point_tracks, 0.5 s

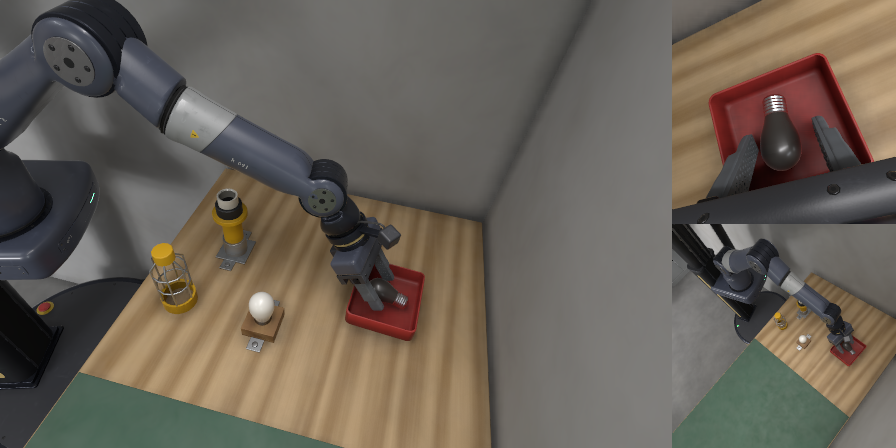R 80 114 689, 44 75 49, -36 65 -67, 58. Camera 604, 7 -69 -72
0: (351.9, 238.1, 0.630)
1: (386.5, 271.7, 0.714)
2: (374.0, 305.1, 0.663)

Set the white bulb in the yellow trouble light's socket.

0: (339.9, 216.6, 0.568)
1: (367.7, 256.2, 0.665)
2: (348.1, 293.7, 0.609)
